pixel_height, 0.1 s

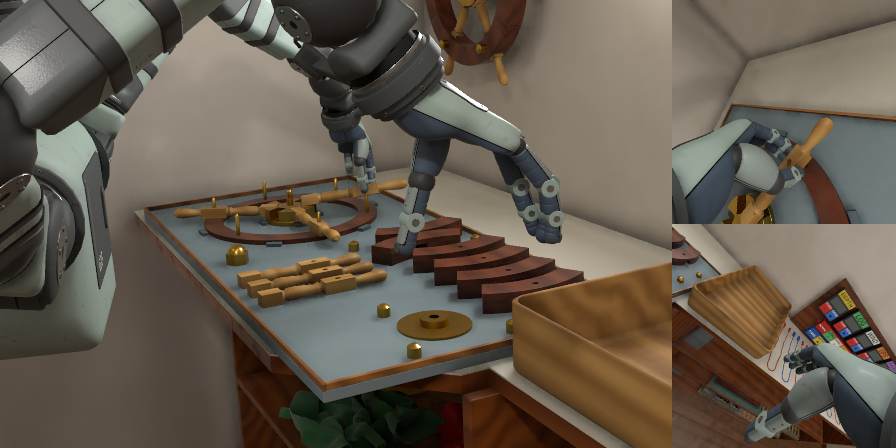R 85 197 659, 0 100 1, 98 0 20, 81, tips 13 -10 103, 18 89 104, 3 90 105, -11 90 102. L 24 374 1556, 8 96 -25, -18 -24 -95, 13, tips 13 -25 104, 20 -51 105, 5 -51 105, -8 -36 47. Base. Camera 438, -2 27 96, 100 7 0

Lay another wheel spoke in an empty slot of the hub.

R472232241500500500500 L365188061514498502487t501484495i498508497m500507497r500500500 B500500500
